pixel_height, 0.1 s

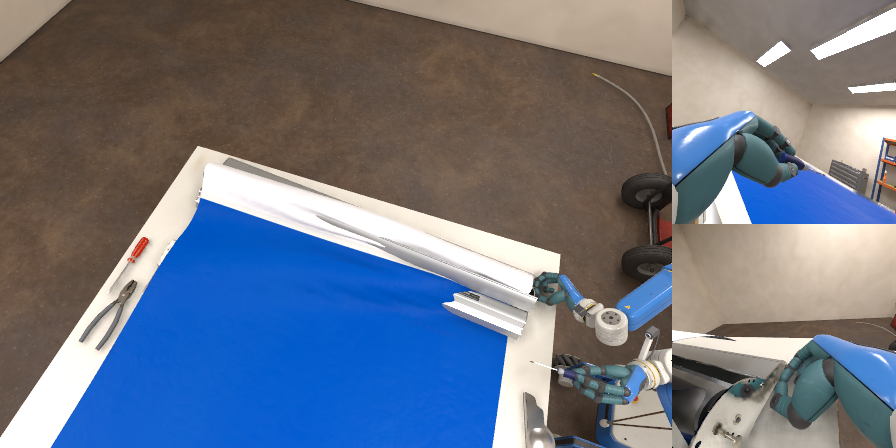R 607 1156 504, -73 63 25, 32 0 95, 0, tips 18 37 106, 19 53 107, 6 44 68. L 554 949 211, -95 18 24, 30 48 83, 7, tips 15 -36 124, 24 -59 125, 6 -58 125. Base. Camera 1161, 3 85 52, 100 -4 0

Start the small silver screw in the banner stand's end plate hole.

R531287005t500501500i500499499m500500501 L579376211500500500493t502488496i499507498m500504498
